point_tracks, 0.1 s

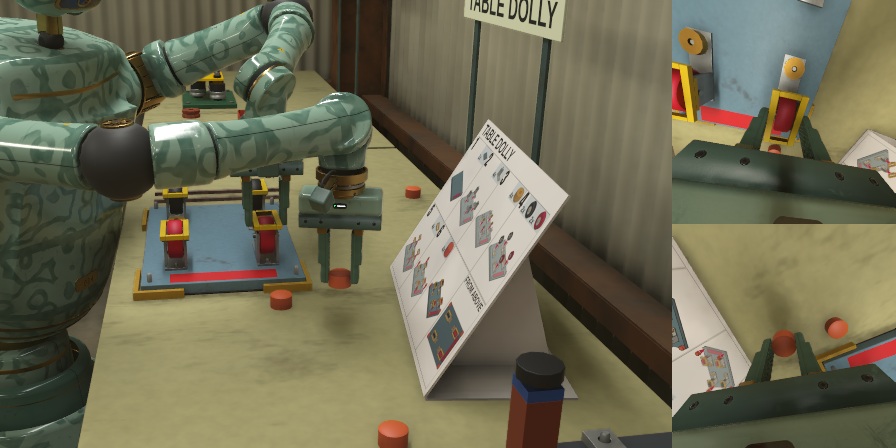R 6 69 1119, -1 94 33, -100 -4 7, 30. L -110 -11 1255, -2 94 33, 98 -4 19, 42. Base. Camera 495, 2 -94 -33
0: (340.4, 190.0, 1.080)
1: (356.9, 272.9, 1.118)
2: (321.1, 271.3, 1.121)
10: (264.3, 141.3, 1.215)
11: (284.6, 215.3, 1.261)
12: (245.0, 216.9, 1.249)
base: (0.000, 0.000, 0.000)

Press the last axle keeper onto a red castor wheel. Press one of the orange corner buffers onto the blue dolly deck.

0: (340.4, 189.9, 1.080)
1: (346.2, 272.4, 1.119)
2: (331.8, 271.7, 1.120)
10: (264.8, 145.6, 1.217)
11: (281.9, 219.5, 1.262)
12: (248.6, 220.8, 1.252)
